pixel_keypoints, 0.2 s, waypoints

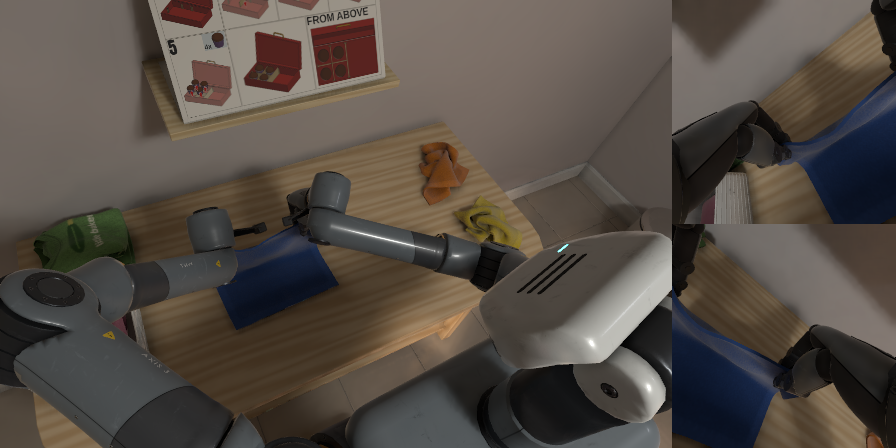R -81 8 1044, -3 67 74, -46 -67 59, 0, tips 17 37 124, 24 51 125, 6 51 126, -13 48 121. L -256 65 980, -4 67 74, 46 67 -58, 0, tips 15 -45 123, 24 -54 126, 6 -54 127, -13 -47 121. Base. Camera 1757, 10 -58 -81

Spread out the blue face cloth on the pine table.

R456447537458503538455494537t506539479i498476488m500486492r500501500 L370486539380540541377531539t507465480i498526488m500514492r499500500 B500500500
